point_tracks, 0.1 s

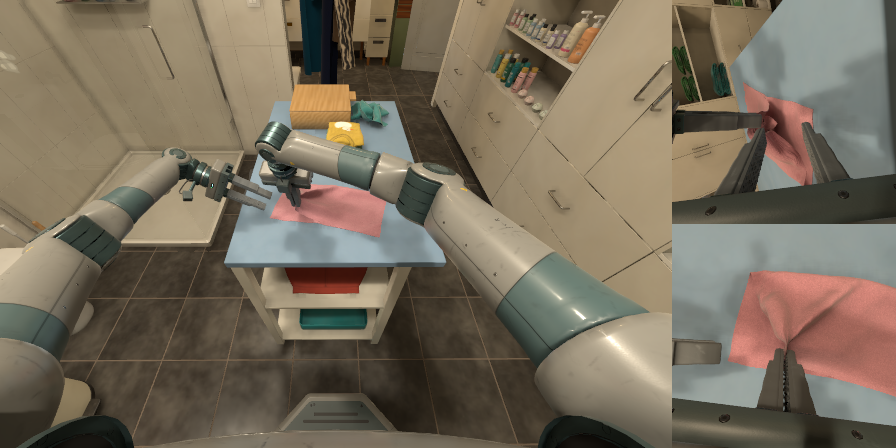R -123 -69 800, 3 42 91, 99 11 -9, 3. L -225 -74 813, 86 37 35, -50 53 69, 50. Base. Head 0 50. Camera 638, 0 -64 -77
0: (287.4, 178.6, 0.691)
1: (291.6, 200.5, 0.801)
2: (298.8, 201.2, 0.799)
10: (225.2, 183.5, 0.771)
11: (260.4, 205.8, 0.837)
12: (267.2, 192.7, 0.789)
base: (0.000, 0.000, 0.000)
head: (0.000, 0.872)

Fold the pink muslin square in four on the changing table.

0: (286.6, 176.7, 0.685)
1: (290.8, 199.0, 0.795)
2: (298.4, 199.8, 0.793)
head: (-0.002, 0.871)
